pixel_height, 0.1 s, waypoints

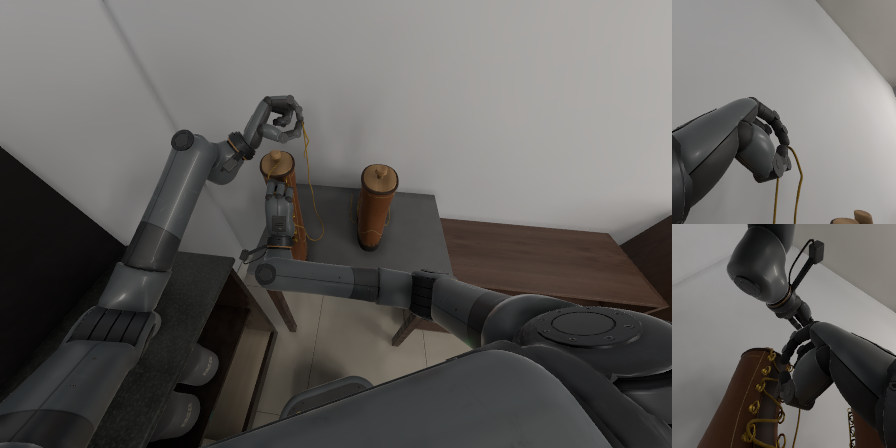R -155 406 468, -4 9 100, 12 -99 9, 2, tips 17 33 107, 25 59 109, 6 44 75, -13 40 66. L -73 234 507, 96 18 22, -3 84 -55, 0, tips 16 -38 109, 24 -50 108, 6 -44 65, -13 -42 58. Base. Camera 629, 0 76 65, 100 0 0

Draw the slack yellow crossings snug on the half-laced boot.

R279186222499500499500t500500500i500501500m500500500r500500500 L303119395t502494497i500503498m500500500r500500500 B500500500
